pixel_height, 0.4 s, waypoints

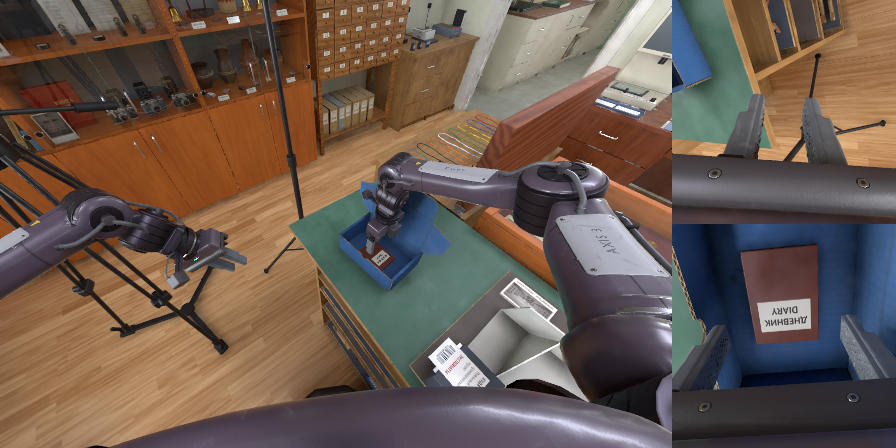R 143 646 451, 0 100 1, 75 0 66, 87. L -249 536 308, 47 87 17, -85 49 -19, 30. Base. Camera 740, 0 78 63, 100 0 0

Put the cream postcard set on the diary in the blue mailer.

R398241192519501507500 L235262205500500500500 B500500500
